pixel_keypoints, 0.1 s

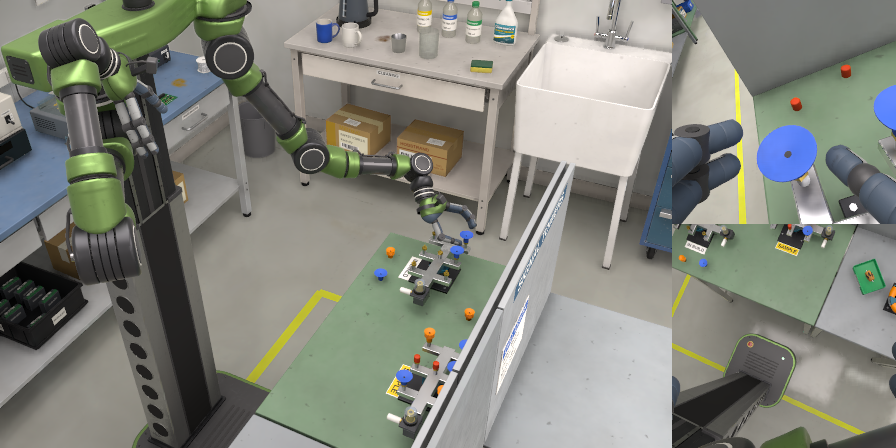R -346 -185 1385, 42 69 59, 1 64 -77, 126, tips 0 -75 146, 12 74 147, -12 74 147. L 372 25 2111, 78 62 -7, -61 73 -30, 52, tips 0 35 146, 12 -33 146, -12 -34 146. Base. Camera 2285, -3 -80 -61

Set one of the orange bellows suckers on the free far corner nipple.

R282278500325324500311386500 L587456491613508493626481495t500501500i500499500m500500500 B500500500
